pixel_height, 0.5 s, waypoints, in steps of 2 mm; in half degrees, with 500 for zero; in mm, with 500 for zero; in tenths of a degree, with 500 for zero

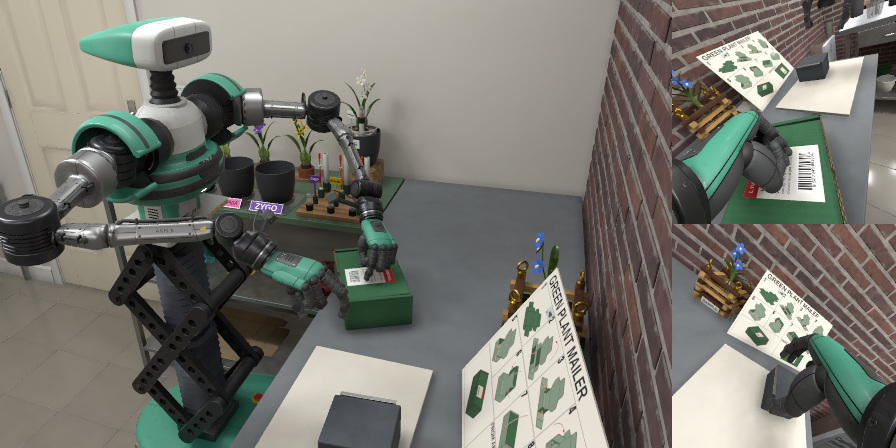R -46 591 823, 31 95 -11, 89 -32 -32, 68, tips 15 5 124, 24 88 126, 6 88 125, -10 40 66, -21 39 59. L 51 709 1123, -19 93 -31, -42 21 88, 0, tips 21 -44 80, 18 -47 123, 6 -43 74, -10 -41 66, -22 -39 60. Base. Camera 1650, -2 45 89, 100 4 0

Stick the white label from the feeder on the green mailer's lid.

R321310529500500500501t500500500i500500500m500500500r500500500l500500500 L349277469500500500500t500499500i501505499m500500500r500500500l500501501 B500500500
